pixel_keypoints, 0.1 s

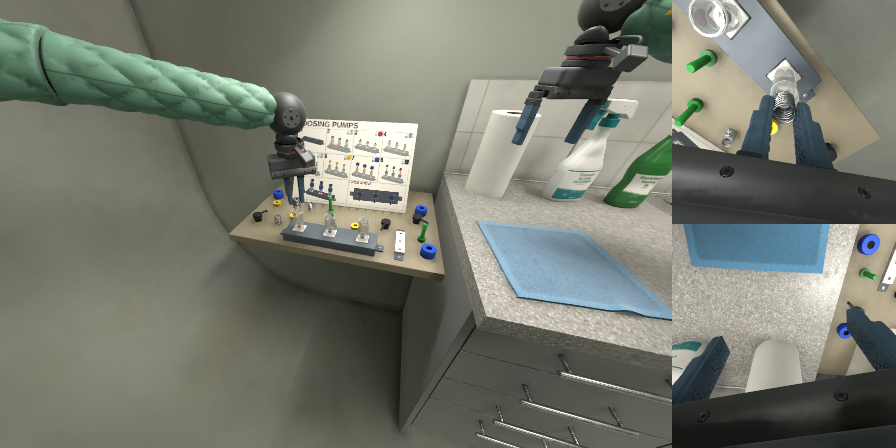R 440 -181 469, 0 81 58, -100 5 -6, 110. L -110 -70 614, 0 82 58, -94 20 -28, 20. Camera 428, 0 -81 -58

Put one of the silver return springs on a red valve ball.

R744266500736369500679371500 L454397503454463504465460500
